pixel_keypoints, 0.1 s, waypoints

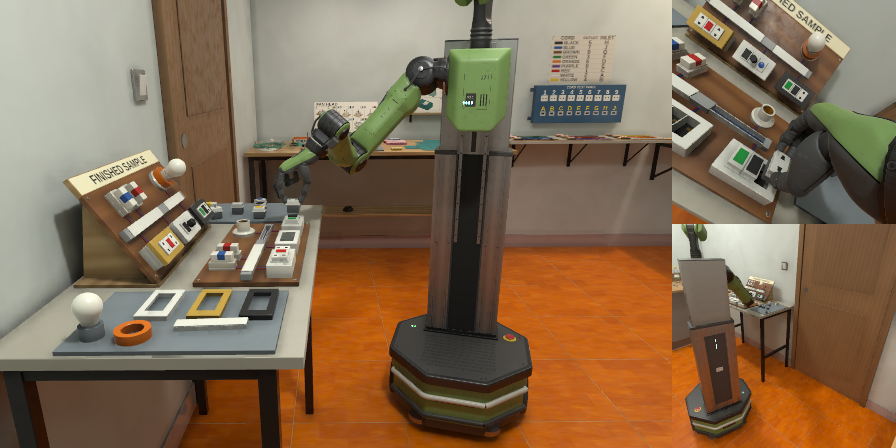R -116 -70 1314, -3 96 27, -100 -2 -3, 26, tips 15 27 124, 24 68 125, 6 68 125, -10 43 55. Base. Camera 1200, -1 -96 -28

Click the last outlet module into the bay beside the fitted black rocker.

R457396501463462501451462501t502527490i498486496m500486494r500499501 B500500500
